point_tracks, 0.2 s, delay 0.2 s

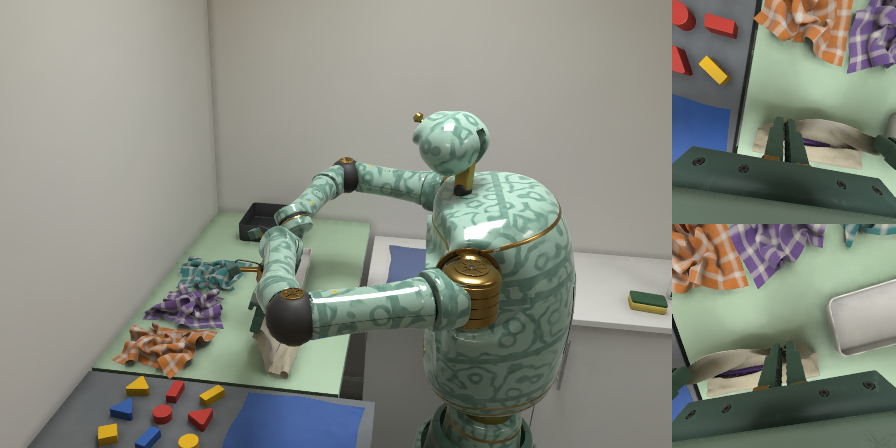R -160 170 1483, -30 85 43, 15 -40 90, 8. L -178 227 1344, -31 85 42, 14 -40 91, 5. Base. Camera 857, 3 -91 -40
0: (282.7, 251.6, 1.431)
1: (268.6, 294.9, 1.470)
2: (271.3, 289.2, 1.495)
10: (269.2, 281.1, 1.293)
11: (256.7, 321.8, 1.355)
12: (253.7, 327.8, 1.333)
base: (0.000, 0.000, 0.000)

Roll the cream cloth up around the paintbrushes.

0: (302.5, 251.3, 1.424)
1: (282.5, 292.7, 1.462)
2: (285.0, 286.9, 1.488)
10: (291.0, 280.9, 1.286)
11: (271.5, 319.8, 1.346)
12: (269.0, 325.3, 1.325)
